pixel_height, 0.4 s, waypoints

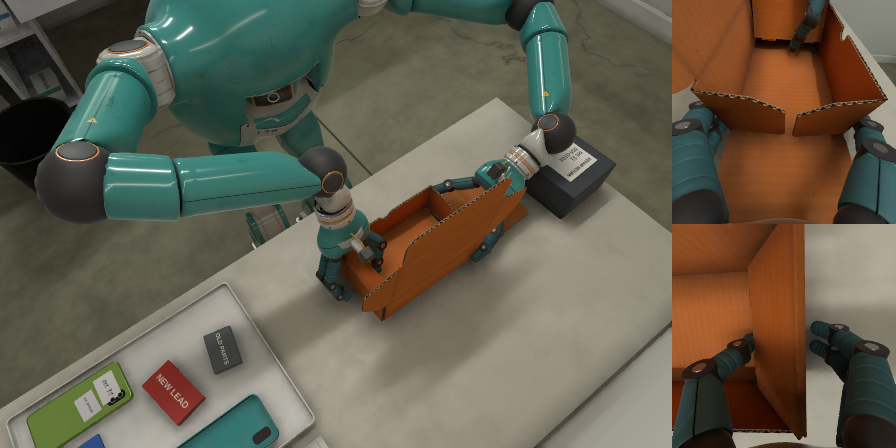R 2 762 341, 21 94 -28, -81 1 -59, 55, tips 0 -36 146, 12 36 147, -12 36 147. L 173 763 439, -72 48 -50, -56 1 83, 126, tips 0 82 141, 12 -73 146, -12 -68 146. Base. Camera 794, -4 86 51, 100 5 0

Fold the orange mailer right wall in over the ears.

R357277033500500500492t500502500i500492500m500492500 L452225030500500500495t500490505i500503501m500513503
